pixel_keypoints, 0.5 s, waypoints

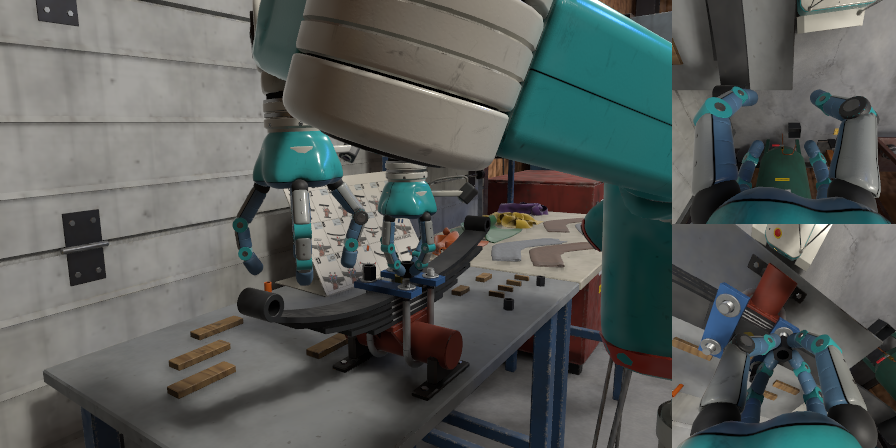R 105 62 759, 3 99 16, -77 13 -63, 14, tips 0 -14 123, 14 0 123, 0 13 123, -15 0 123. L -34 36 510, 4 98 17, 99 -5 10, 77, tips 0 45 123, 45 0 123, 0 -45 123, -45 0 123. Base. Camera 381, -3 -98 -17

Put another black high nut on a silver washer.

R569443501574561495565565507t500510495i487498493m500488493r512498494 L460370500511547500419556500t500500500i500500500m500500500r500500500 B500500500
